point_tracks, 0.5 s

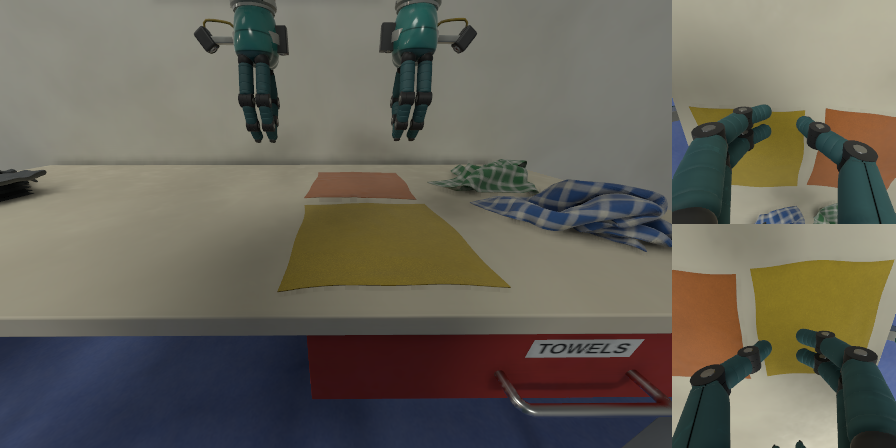R 107 -156 366, -1 90 44, 1 44 -90, 25, tips 0 -21 146, 12 20 146, -12 20 147. L -111 -155 369, -1 90 44, 0 -44 90, 25, tips 0 22 146, 12 -21 147, -12 -21 147. Base. Head 0 26. Camera 975, 0 -90 -44
0: (412.6, 34.8, 0.314)
1: (396.9, 127.0, 0.387)
2: (404.4, 128.6, 0.346)
3: (0.000, -0.021, 0.146)
4: (0.012, 0.020, 0.146)
5: (-0.012, 0.020, 0.147)
10: (256.4, 36.8, 0.316)
11: (270.8, 128.1, 0.389)
12: (263.3, 129.9, 0.348)
13: (0.000, 0.022, 0.146)
14: (0.012, -0.021, 0.147)
15: (-0.012, -0.021, 0.147)
base: (0.000, 0.000, 0.000)
head: (0.000, 0.451)

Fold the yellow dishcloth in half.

0: (412.4, 34.5, 0.313)
1: (396.7, 126.8, 0.386)
2: (404.3, 128.4, 0.346)
3: (0.000, -0.022, 0.146)
4: (0.012, 0.021, 0.146)
5: (-0.012, 0.021, 0.147)
10: (255.8, 36.7, 0.315)
11: (270.4, 128.1, 0.389)
12: (262.8, 129.9, 0.348)
base: (-0.002, -0.042, 0.002)
